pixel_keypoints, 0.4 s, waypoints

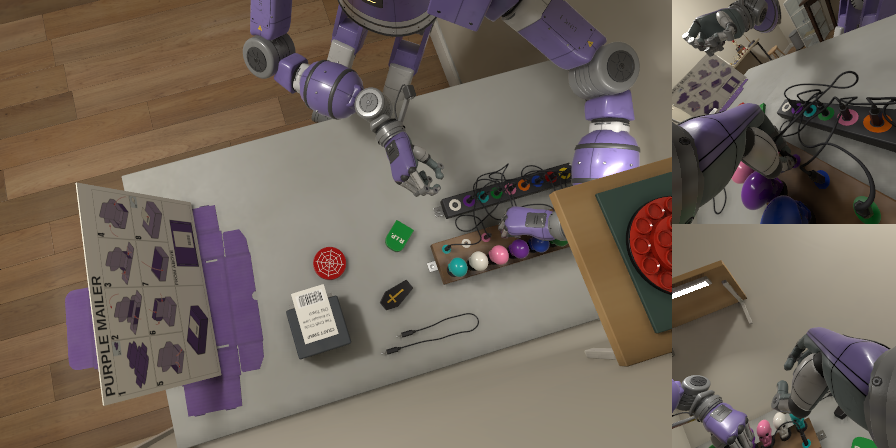R 216 -80 1009, 83 53 18, -31 70 -64, 10, tips 18 29 107, 18 65 108, 6 43 74, -10 41 66. L 406 12 1161, -6 30 95, 96 28 -3, 0, tips 16 -36 124, 17 -55 126, 6 -45 63, -11 -44 55. Base. Camera 1181, 1 -23 -97

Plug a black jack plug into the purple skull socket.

R557393500605433502603450498t500499500i500500500m500500500r500500499 L692482499676508499665503499t500501500i500500500m500500500r500500500 B500500500
